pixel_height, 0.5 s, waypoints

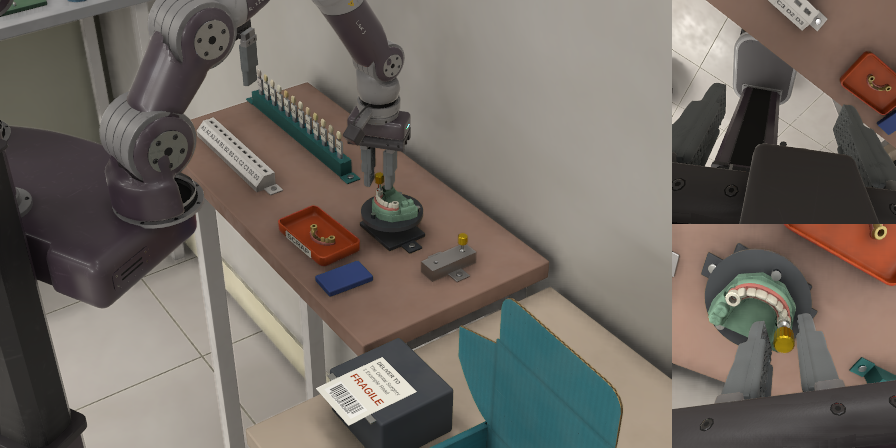R 38 961 1489, -1 100 0, -95 -1 31, 25. L -220 808 1603, 0 100 0, 86 0 -50, 94. Base. Camera 1061, -2 58 82, 100 4 0

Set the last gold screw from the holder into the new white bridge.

R395166134500465500500 L223069254500500500500 B501499500
